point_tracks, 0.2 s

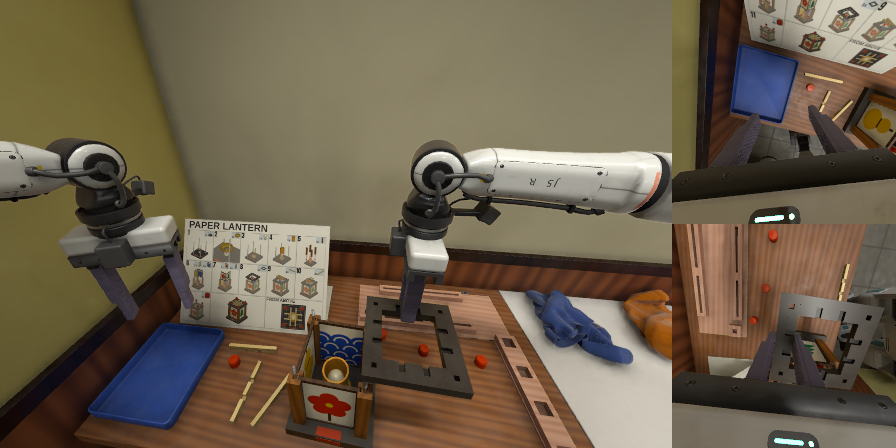R 130 151 443, 0 87 50, -16 49 -85, 28. L -320 147 441, 0 87 50, 96 -14 24, 80. Base. Camera 1375, 0 -87 -50
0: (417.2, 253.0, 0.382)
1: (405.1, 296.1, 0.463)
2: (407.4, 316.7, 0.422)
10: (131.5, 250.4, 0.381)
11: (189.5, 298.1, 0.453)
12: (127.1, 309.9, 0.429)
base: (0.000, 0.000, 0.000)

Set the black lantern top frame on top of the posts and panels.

0: (386.0, 248.9, 0.384)
1: (379.3, 297.9, 0.453)
2: (379.1, 306.3, 0.436)
10: (131.6, 250.7, 0.381)
11: (189.6, 298.4, 0.453)
12: (127.3, 310.2, 0.430)
